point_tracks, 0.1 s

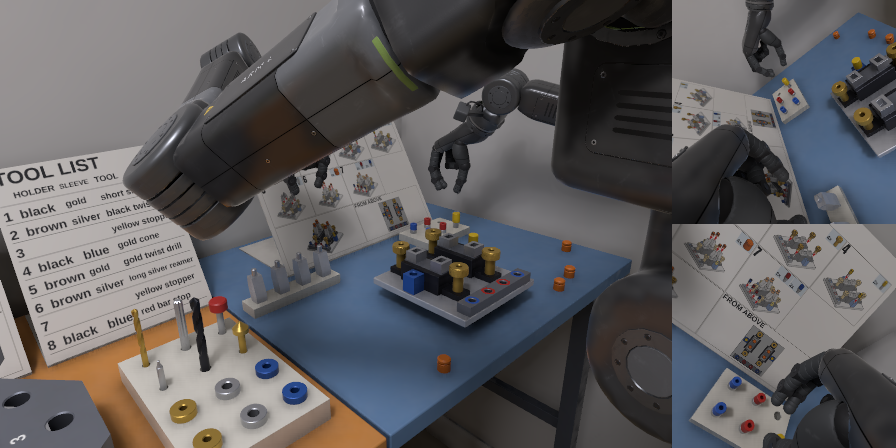R 237 -82 1021, 3 93 36, -63 -26 73, 25, tips 15 27 124, 24 67 126, 6 67 125, -10 40 66, -21 39 60. L -49 -67 814, 5 93 36, -73 28 -62, 21, tips 15 -22 124, 15 -72 125, 6 -43 74, -10 -40 66, -21 -39 59. Base. Camera 425, -4 -93 -36
0: (451.0, 126.5, 0.978)
1: (456.9, 186.2, 1.005)
2: (439.6, 181.9, 1.038)
3: (0.015, 0.027, 0.124)
4: (0.024, 0.067, 0.126)
5: (0.006, 0.067, 0.125)
6: (-0.010, 0.040, 0.066)
7: (-0.021, 0.039, 0.060)
10: (300.4, 109.6, 0.772)
11: (296.1, 185.4, 0.802)
12: (315.0, 179.9, 0.827)
13: (0.015, -0.022, 0.124)
14: (0.015, -0.072, 0.125)
15: (0.006, -0.043, 0.074)
16: (-0.010, -0.040, 0.066)
17: (-0.021, -0.039, 0.059)
base: (0.000, 0.000, 0.000)

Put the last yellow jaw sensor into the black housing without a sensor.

0: (459.0, 139.9, 1.015)
1: (466.3, 196.2, 1.046)
2: (446.8, 193.3, 1.071)
4: (0.023, 0.066, 0.126)
10: (300.8, 109.4, 0.772)
11: (296.6, 185.2, 0.802)
12: (315.3, 179.8, 0.827)
13: (0.016, -0.022, 0.124)
15: (0.006, -0.043, 0.075)
17: (-0.021, -0.039, 0.060)
